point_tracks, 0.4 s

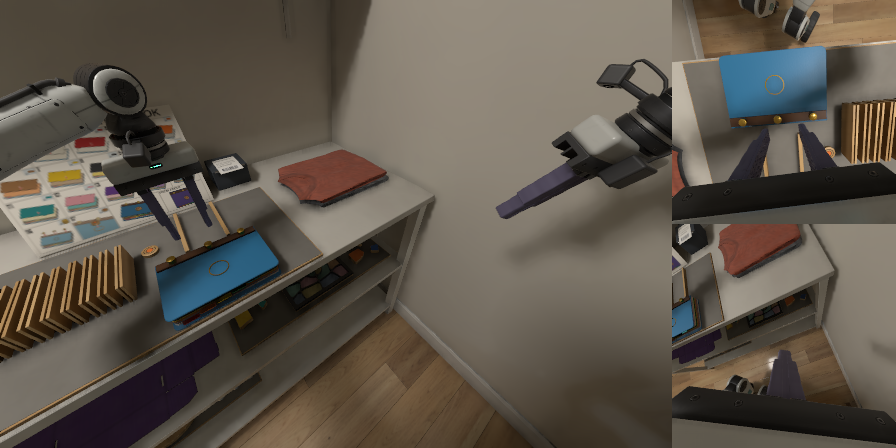R 314 -26 411, -35 49 80, 94 13 33, 0. L -315 5 487, 1 75 66, -76 43 -48, 54. Base. Camera 437, 0 -75 -66
0: (588.2, 163.1, 0.315)
1: (502.5, 208.2, 0.408)
2: (509.9, 209.8, 0.414)
10: (161.8, 176.4, 0.408)
11: (171.4, 233.1, 0.470)
12: (207.8, 218.2, 0.505)
base: (0.000, 0.000, 0.000)

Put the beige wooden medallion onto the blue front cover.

0: (588.1, 163.3, 0.315)
1: (502.4, 208.3, 0.408)
2: (509.9, 209.9, 0.414)
10: (137.3, 171.0, 0.409)
11: (152.1, 230.7, 0.465)
12: (185.7, 211.7, 0.512)
